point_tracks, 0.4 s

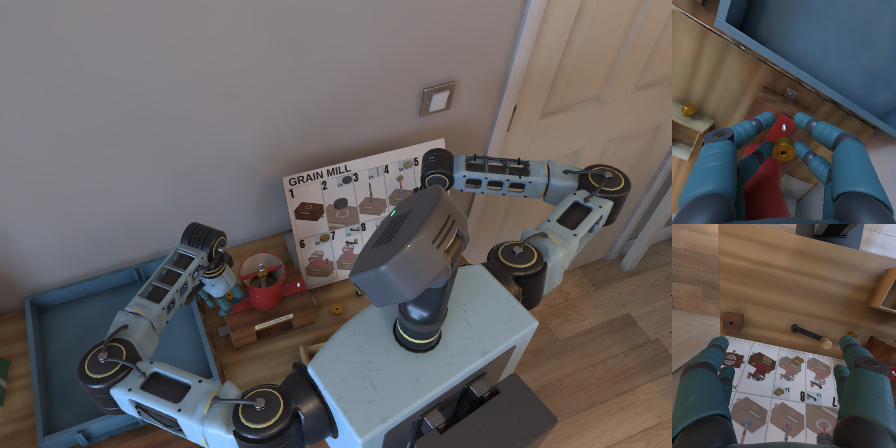R 198 35 1356, -2 64 77, -83 42 -36, 112, tips 19 -66 131, 19 66 131, -19 66 131, -19 -66 131. L -250 169 1322, 1 61 80, -78 -49 38, 18, tips 18 17 131, 19 -17 131, -19 -18 132, -19 18 131. Base. Camera 1274, 2 -64 -77
0: (429.7, 203.3, 1.264)
1: (444.7, 226.3, 1.380)
2: (399.3, 251.2, 1.332)
3: (0.019, -0.066, 0.131)
4: (0.019, 0.066, 0.131)
5: (-0.019, 0.066, 0.131)
6: (-0.019, -0.066, 0.131)
10: (212.0, 270.2, 1.226)
11: (215.4, 295.1, 1.329)
12: (227.6, 304.4, 1.314)
13: (0.018, 0.017, 0.131)
14: (0.019, -0.017, 0.131)
15: (-0.019, -0.018, 0.132)
16: (-0.019, 0.018, 0.131)
base: (0.000, 0.000, 0.000)

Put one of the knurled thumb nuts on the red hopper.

10: (211.8, 279.2, 1.247)
11: (216.0, 302.3, 1.351)
12: (228.2, 311.6, 1.336)
15: (-0.019, -0.002, 0.126)
16: (-0.019, 0.003, 0.126)
